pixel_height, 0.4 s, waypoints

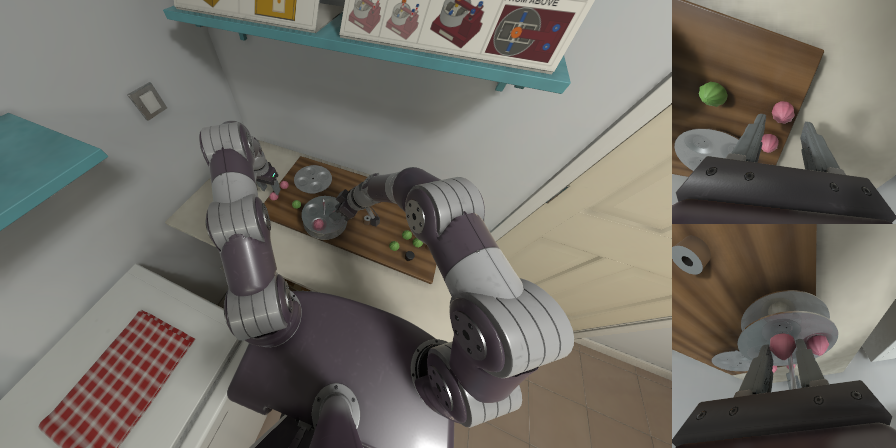R 3 641 459, -47 84 26, -47 1 -88, 34. L -266 692 613, 4 99 13, -95 0 31, 50. Base. Head 18 57. Camera 767, 0 84 54, 100 0 0

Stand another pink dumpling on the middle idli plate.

R336212121500500499499 L271189065500500500497 B500500500
